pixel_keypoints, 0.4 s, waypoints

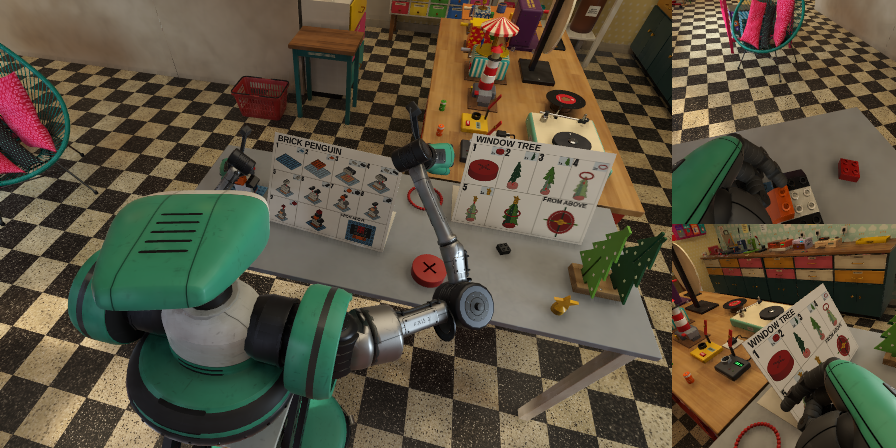R 245 -182 947, -7 -8 99, 99 -7 7, 29, tips 15 16 124, 15 77 125, 7 43 74, -10 40 66, -21 39 60. L -319 -180 1226, 24 12 96, 96 12 -25, 30, tips 15 -16 124, 15 -78 125, 6 -43 74, -10 -41 66, -21 -39 60. Base. Camera 929, 1 -66 -75

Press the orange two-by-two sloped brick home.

R607388500580398500600396500t500500500m500500500r500500500l500500500 L390401501415421499405421498t500500500i500501500m500500500r500500500l501499500 B500500500
